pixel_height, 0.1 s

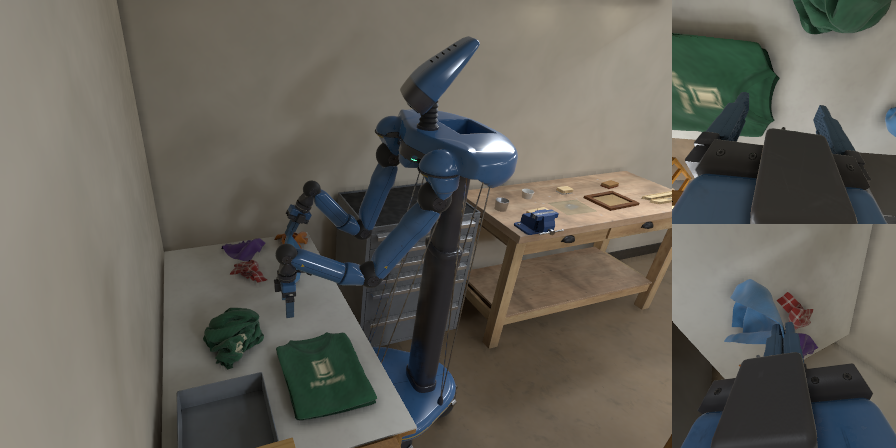R -176 936 1636, -44 89 -10, -85 -45 -29, 6. L -147 1030 1260, 0 100 0, -25 0 97, 94. Base. Camera 1206, 1 48 88, 100 -3 0

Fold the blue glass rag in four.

R285232286494501504498 B500500500
